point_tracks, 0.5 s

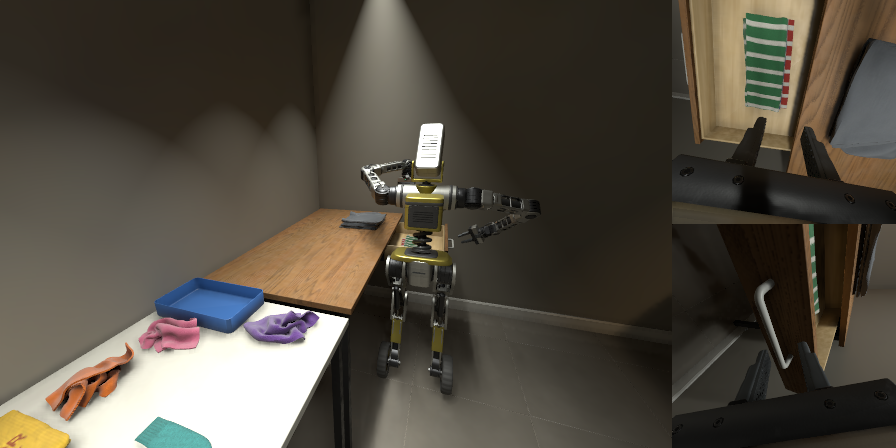R 814 96 1814, -65 32 70, -51 -86 -8, 35. L 477 -197 1908, 4 95 30, -91 -9 40, 44. Base. Camera 1430, -3 -96 -29
0: (479.2, 232.4, 1.730)
1: (462.6, 241.5, 1.816)
2: (458.6, 234.2, 1.811)
10: (405.7, 176.4, 1.873)
11: (400.3, 193.8, 1.921)
12: (409.8, 194.3, 1.896)
base: (0.000, 0.000, 0.000)

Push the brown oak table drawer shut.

0: (479.3, 235.6, 1.739)
1: (462.3, 243.7, 1.826)
2: (458.7, 236.3, 1.821)
10: (405.3, 175.5, 1.870)
11: (399.8, 193.0, 1.918)
12: (409.3, 193.5, 1.892)
